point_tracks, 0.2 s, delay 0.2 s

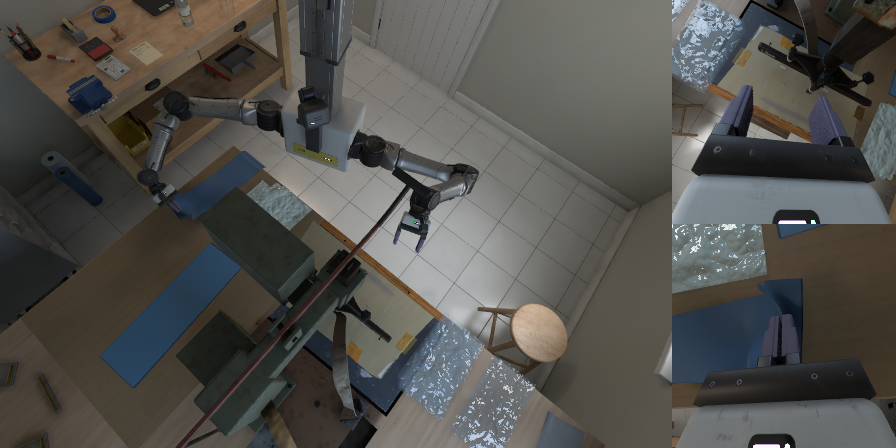R -693 -68 1562, 50 72 49, -65 68 -34, 2. L 245 69 1237, -31 91 28, -93 -34 9, 70. Base. Camera 1527, 5 -41 -91
0: (156.1, 186.3, 1.503)
1: (178.5, 205.7, 1.565)
2: (174.5, 209.0, 1.558)
10: (418.8, 211.2, 1.203)
11: (393.5, 238.6, 1.241)
12: (418.3, 247.6, 1.232)
base: (0.000, 0.000, 0.000)

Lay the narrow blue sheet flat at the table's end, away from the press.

0: (150.8, 195.1, 1.512)
1: (173.0, 214.2, 1.573)
2: (169.4, 217.3, 1.567)
10: (418.7, 211.2, 1.203)
11: (393.4, 238.6, 1.241)
12: (418.1, 247.6, 1.232)
